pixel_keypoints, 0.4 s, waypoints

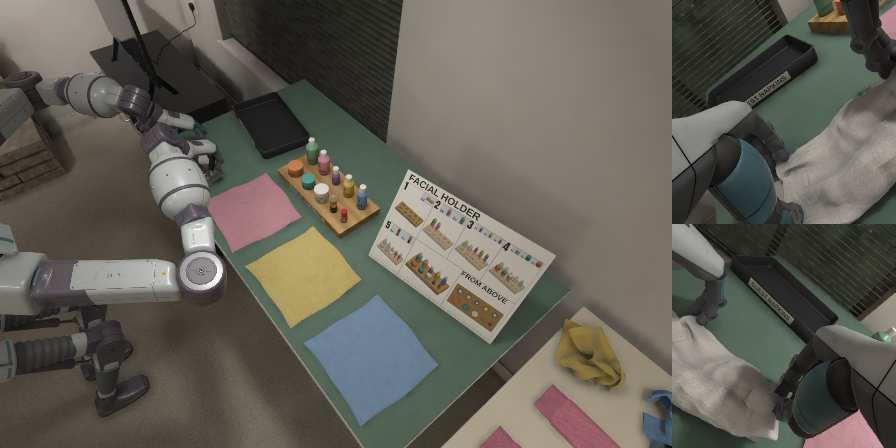R -441 -182 1392, 1 61 79, 68 -58 45, 0, tips 22 53 150, 29 72 154, 6 68 153. L -552 -293 1519, 0 61 79, -90 34 -26, 56, tips 21 -20 153, 30 -96 155, 6 -96 154. Base. Camera 1054, -1 -60 -80

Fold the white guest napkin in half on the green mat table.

R363381501370423500375418500t502520492i500483493m501493496 L345347503346389504363381502t500499500i500500500m500501500 B500500500
